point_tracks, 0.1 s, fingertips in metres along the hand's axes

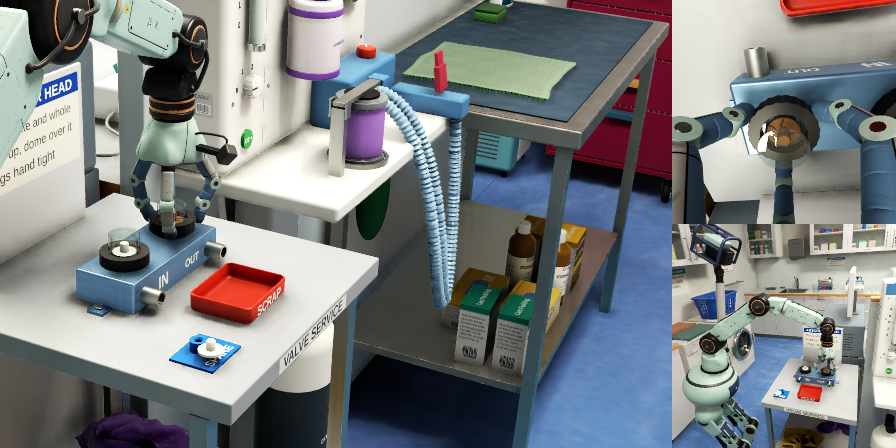R -227 -8 1550, -6 91 41, -86 16 -49, 58, tips 0 -38 146, 33 17 146, -32 18 146. Camera 1603, 6 -91 -41
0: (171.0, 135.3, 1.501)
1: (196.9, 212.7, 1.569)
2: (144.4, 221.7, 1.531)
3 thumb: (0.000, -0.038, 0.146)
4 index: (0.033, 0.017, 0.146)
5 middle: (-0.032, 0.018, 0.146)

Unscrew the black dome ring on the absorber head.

0: (170.2, 135.2, 1.501)
1: (187.5, 210.5, 1.574)
2: (152.9, 223.4, 1.528)
3 thumb: (0.000, -0.036, 0.146)
4 index: (0.030, 0.015, 0.146)
5 middle: (-0.029, 0.016, 0.146)
